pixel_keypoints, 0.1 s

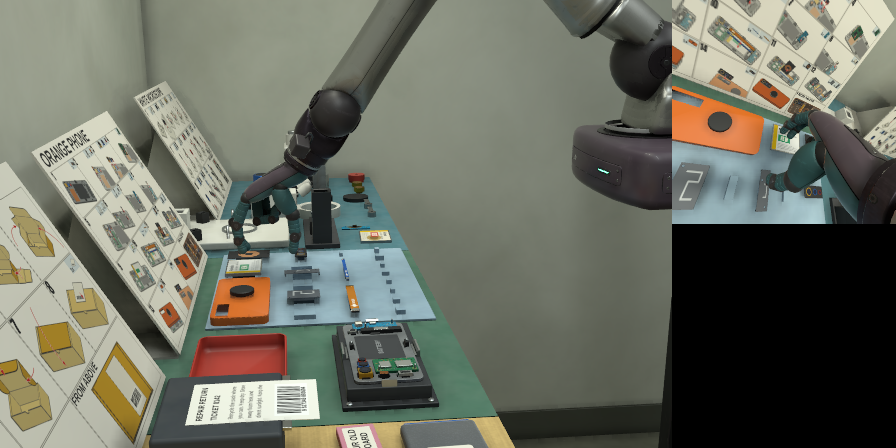R -107 33 1242, 4 97 23, -97 -2 24, 67, tips 15 6 125, 24 88 126, 6 88 125, -10 40 66, -21 39 60. Base. Camera 406, -2 -97 -25

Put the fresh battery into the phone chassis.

R409417533440524542385525526i500500500m500500500l500500500 B500500500
